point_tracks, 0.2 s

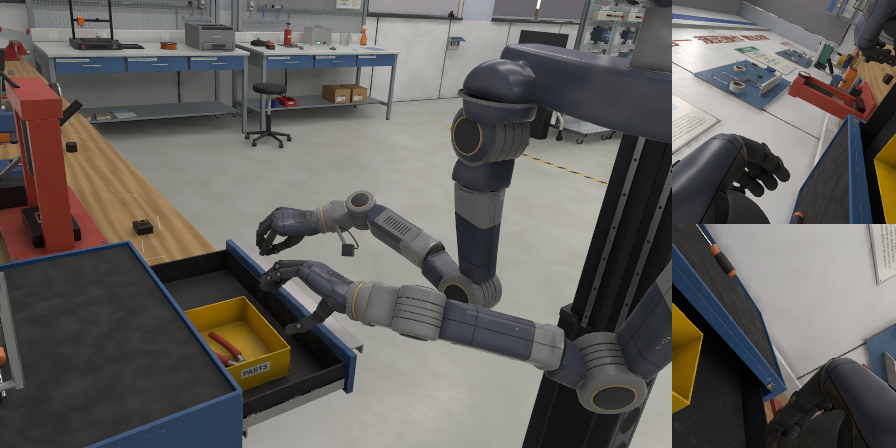R -157 58 1248, -64 58 51, -76 -37 -53, 0, tips 15 39 125, 21 51 126, 4 53 126, -12 53 122, -27 54 109. L -84 133 898, -78 51 37, 39 85 -34, 60, tips 15 -9 125, 21 -84 126, 4 -84 125, -12 -85 122, -28 -87 109. Camera 729, 8 -91 -41
0: (297.3, 217.8, 1.186)
1: (268.7, 250.4, 1.253)
2: (261.3, 247.3, 1.242)
3: (0.015, 0.039, 0.125)
4: (0.021, 0.051, 0.126)
5: (0.004, 0.053, 0.126)
6: (-0.012, 0.053, 0.122)
7: (-0.027, 0.054, 0.109)
10: (341.3, 269.8, 0.854)
11: (292.3, 327.8, 0.884)
12: (274.3, 282.9, 0.911)
13: (0.015, -0.009, 0.125)
14: (0.021, -0.084, 0.126)
15: (0.004, -0.084, 0.125)
16: (-0.012, -0.085, 0.122)
17: (-0.028, -0.087, 0.109)

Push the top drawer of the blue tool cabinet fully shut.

0: (308.2, 219.2, 1.223)
1: (279.7, 248.7, 1.294)
2: (272.6, 244.8, 1.284)
3: (0.016, 0.044, 0.123)
4: (0.021, 0.047, 0.124)
5: (0.004, 0.050, 0.125)
6: (-0.012, 0.051, 0.122)
7: (-0.027, 0.052, 0.109)
10: (340.8, 270.0, 0.854)
11: (291.8, 328.0, 0.884)
12: (273.7, 283.2, 0.911)
